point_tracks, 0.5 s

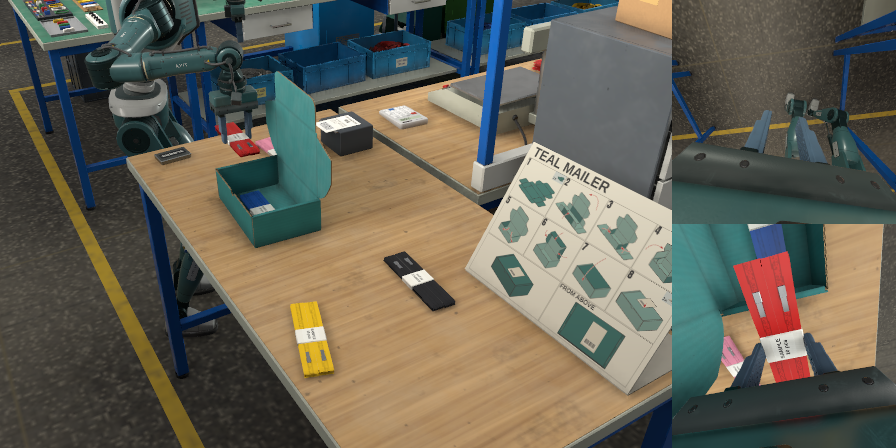R -254 -225 1709, 0 85 53, -89 24 -38, 53. L -346 -672 2411, 2 85 52, 18 51 -84, 35. Base. Camera 849, -1 -85 -53
0: (231.9, 90.1, 1.645)
1: (249.0, 132.3, 1.722)
2: (221.9, 137.6, 1.695)
10: (235.6, 2.3, 2.348)
11: (239.5, 38.5, 2.388)
12: (238.6, 34.3, 2.434)
base: (0.000, 0.000, 0.000)

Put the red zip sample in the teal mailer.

0: (250.9, 111.5, 1.546)
1: (266.6, 155.5, 1.622)
2: (242.0, 160.9, 1.598)
10: (235.7, 2.5, 2.349)
11: (239.5, 38.7, 2.389)
12: (238.7, 34.5, 2.434)
